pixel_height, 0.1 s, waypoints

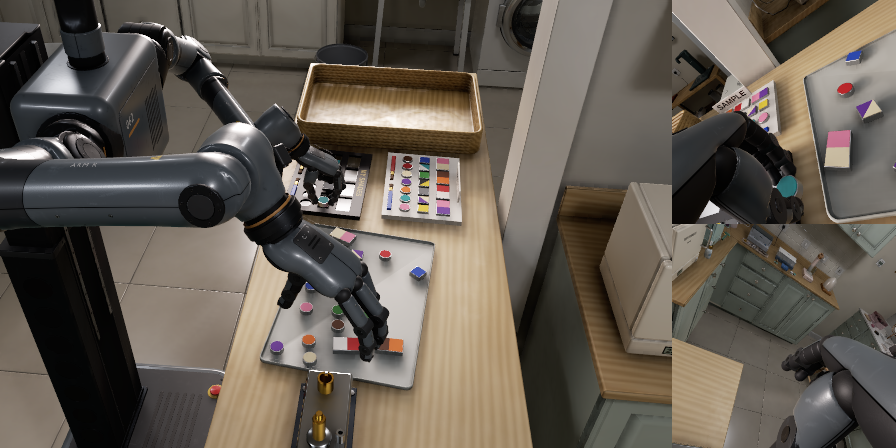R 6 582 540, 0 100 0, 91 0 -41, 96, tips 17 -13 122, 29 106 123, 6 107 125, -18 107 121. L -9 957 1262, 0 100 -4, -99 0 -12, 21, tips 16 -26 124, 25 -64 125, 6 -64 124, -13 -42 58. Base. Camera 1033, 1 63 77, 100 -2 0

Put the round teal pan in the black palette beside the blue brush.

R330314451 L313185072501499501486t501492498i500504499m500502499r500500500 B500500500
